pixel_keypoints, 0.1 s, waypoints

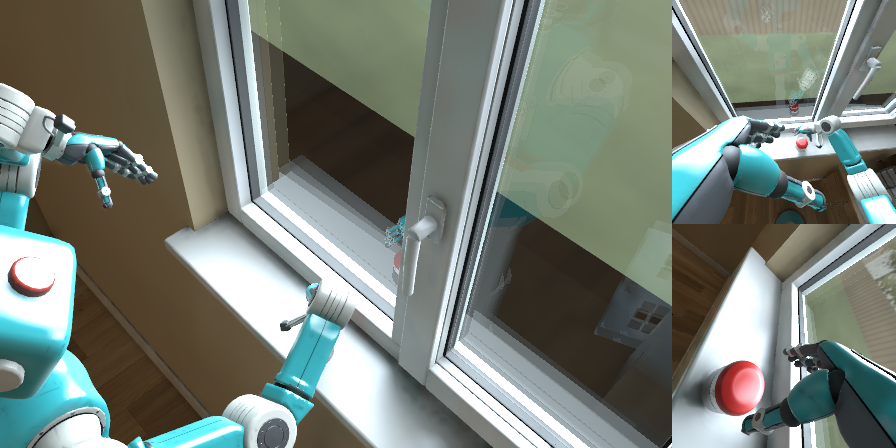R -34 155 1156, 0 66 75, -23 -73 64, 63, tips 10 -8 81, 14 70 82, 3 70 82, -8 70 80, -18 68 68. L -253 -44 836, 54 82 17, -46 46 -75, 63, tips 10 8 81, 14 -69 82, 3 -70 83, -8 -70 80, -19 -69 68. Camera 2308, 0 -66 -75

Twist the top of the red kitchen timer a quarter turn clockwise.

R478599530t500499500i500500500m500501500l500501500 L234321501
